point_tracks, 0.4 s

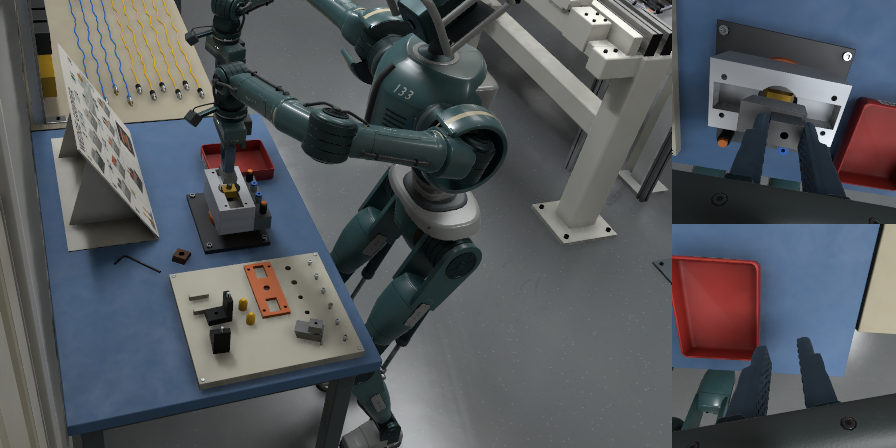R -277 -344 1872, -14 75 64, -60 -58 55, 24. L -237 -135 1661, -14 75 64, -31 -65 69, 26. Base. Camera 1155, 13 -75 -65
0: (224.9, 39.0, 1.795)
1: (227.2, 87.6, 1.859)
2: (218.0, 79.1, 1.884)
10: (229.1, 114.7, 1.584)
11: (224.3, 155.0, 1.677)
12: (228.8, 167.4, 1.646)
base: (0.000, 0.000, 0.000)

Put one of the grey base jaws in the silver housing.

0: (224.9, 39.0, 1.794)
1: (227.2, 87.6, 1.859)
2: (218.0, 79.1, 1.883)
10: (226.3, 112.5, 1.631)
11: (222.5, 155.0, 1.715)
12: (224.6, 160.3, 1.701)
